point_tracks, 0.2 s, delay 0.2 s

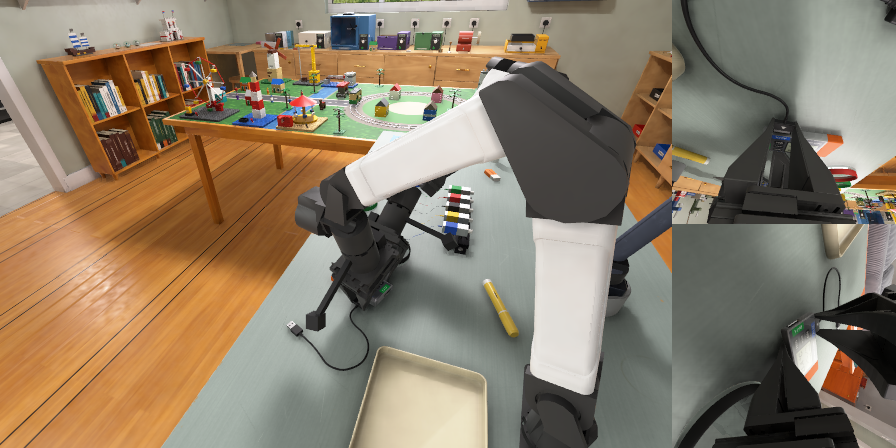R 100 108 655, -47 88 -8, -44 -32 -84, 0. L 42 143 599, 27 60 75, -73 -39 57, 25. Camera 478, -3 -82 -58
0: (411.3, 224.2, 0.665)
1: (386.0, 277.5, 0.664)
2: (382.9, 275.7, 0.647)
10: (341.1, 268.6, 0.509)
11: (348.4, 294.7, 0.612)
12: (367.1, 307.3, 0.587)

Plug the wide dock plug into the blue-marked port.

0: (411.4, 224.2, 0.665)
1: (386.0, 277.5, 0.664)
2: (382.9, 275.7, 0.647)
10: (342.0, 268.2, 0.510)
11: (351.1, 295.5, 0.610)
12: (365.9, 305.0, 0.591)
